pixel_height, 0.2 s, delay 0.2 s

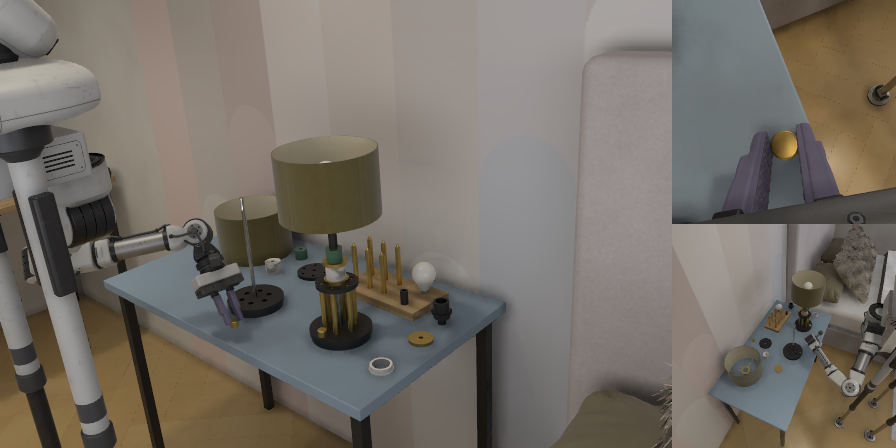R -309 744 1398, 34 82 -46, -80 0 -60, 21. Base. Camera 802, -3 35 94, 100 8 0

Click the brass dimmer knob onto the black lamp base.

R229297063500500500480 B500500500
